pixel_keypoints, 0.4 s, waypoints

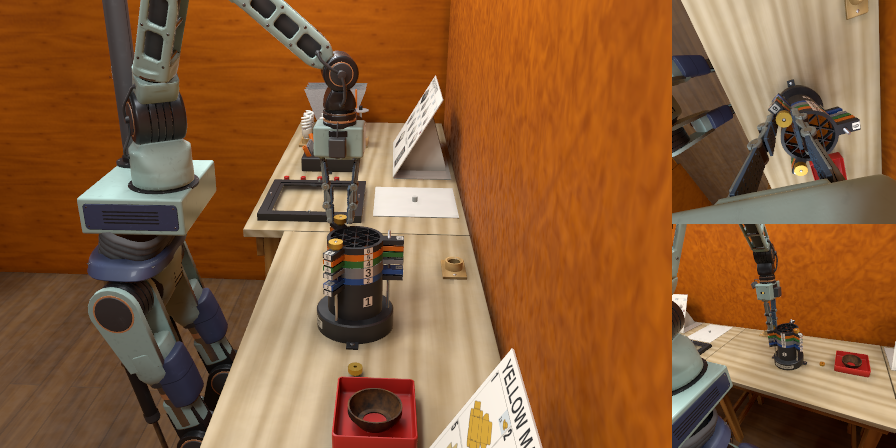R 9 -25 1323, 1 92 40, 99 4 -11, 26. Base. Camera 718, -1 -92 -39

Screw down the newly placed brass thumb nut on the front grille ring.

R503395500499477508508484492
